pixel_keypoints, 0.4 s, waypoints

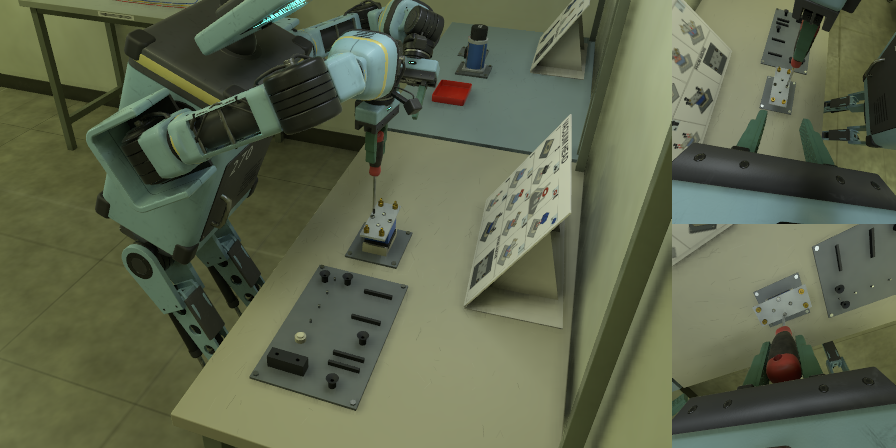R 83 -149 1298, -1 81 59, -48 51 -71, 33. L 152 -255 1406, -24 97 -8, -94 -21 28, 46. Base. Camera 856, 1 -82 -57

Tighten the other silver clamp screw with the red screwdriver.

R541314499536390490541396507 L578257500 B500500500
